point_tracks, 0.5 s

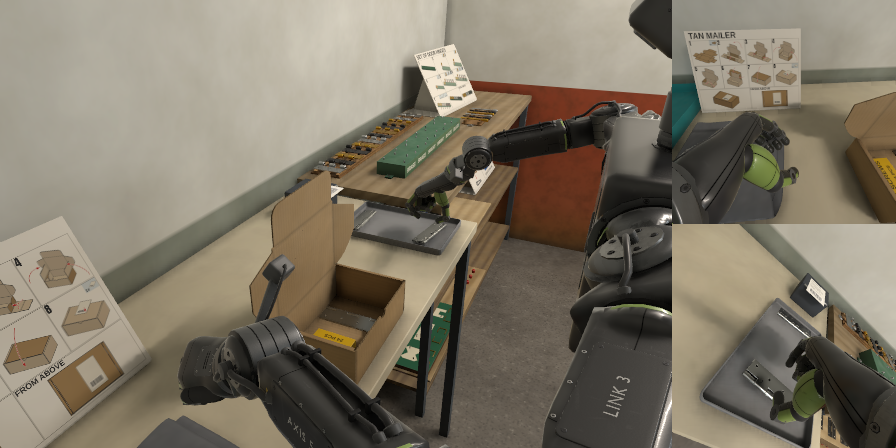R 240 -8 1336, 2 90 44, -88 -19 43, 24, tips 16 19 111, 16 73 109, 6 44 73, -10 40 65, -21 39 58. L -135 199 685, 16 49 86, 97 9 -23, 36, tips 15 -21 124, 21 -72 126, 4 -73 125, -12 -73 121, -27 -75 110. Base. Camera 638, -2 -90 -44
0: (429.7, 176.8, 1.283)
1: (435.0, 221.5, 1.327)
2: (418.7, 218.2, 1.346)
3: (0.016, 0.019, 0.111)
4: (0.016, 0.073, 0.109)
5: (0.006, 0.044, 0.073)
6: (-0.010, 0.040, 0.065)
7: (-0.021, 0.039, 0.058)
10: (199.9, 346.5, 0.582)
11: (253.9, 374.8, 0.678)
12: (215.0, 368.4, 0.691)
13: (0.015, -0.021, 0.124)
14: (0.021, -0.072, 0.126)
15: (0.004, -0.073, 0.125)
16: (-0.012, -0.073, 0.121)
17: (-0.027, -0.075, 0.110)
base: (0.000, 0.000, 0.000)

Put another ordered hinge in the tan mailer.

0: (429.8, 176.8, 1.283)
1: (435.9, 221.6, 1.326)
2: (417.9, 218.1, 1.347)
3: (0.016, 0.017, 0.106)
4: (0.015, 0.078, 0.107)
5: (0.006, 0.043, 0.074)
6: (-0.010, 0.040, 0.066)
7: (-0.021, 0.039, 0.059)
10: (199.9, 346.5, 0.581)
11: (254.0, 374.8, 0.678)
12: (215.1, 368.4, 0.691)
13: (0.015, -0.022, 0.124)
